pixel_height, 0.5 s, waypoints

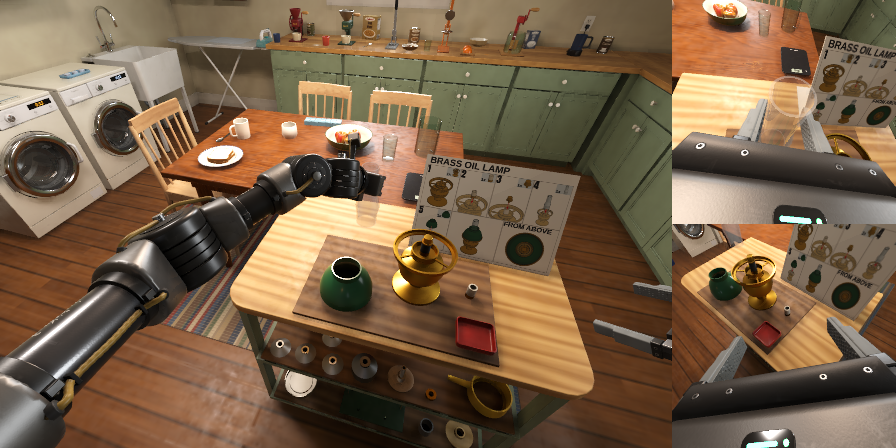R 479 439 296, -38 54 75, 84 -14 53, 110. L 86 430 665, 37 53 76, 90 0 -44, 45. Camera 725, 0 65 76, 100 0 0

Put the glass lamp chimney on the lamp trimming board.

R624307286 L359213179501496500494
